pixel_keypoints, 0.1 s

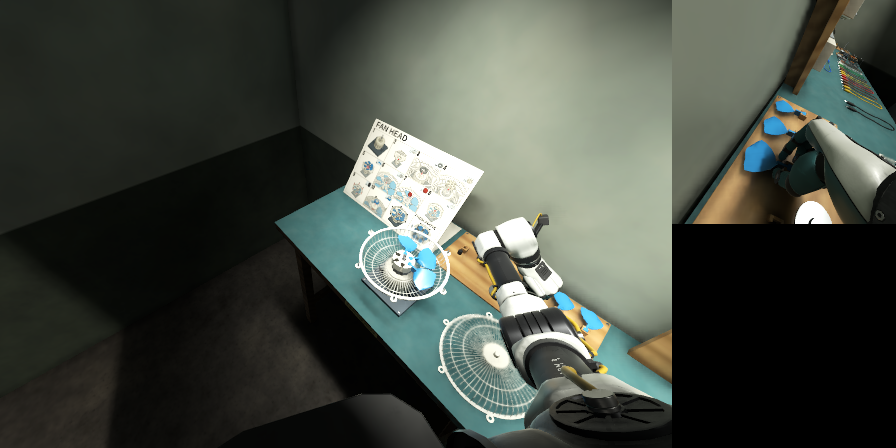R 559 183 777, 21 55 81, 63 55 -54, 5, tips 15 33 124, 16 61 125, 7 43 74, -10 40 66, -22 39 60. Base. Head -15 46. Camera 708, 0 -69 -72

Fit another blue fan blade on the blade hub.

R713568500693592497698598503t500504500i500496500m500500500r500500500l500500500 B500500500 E500500
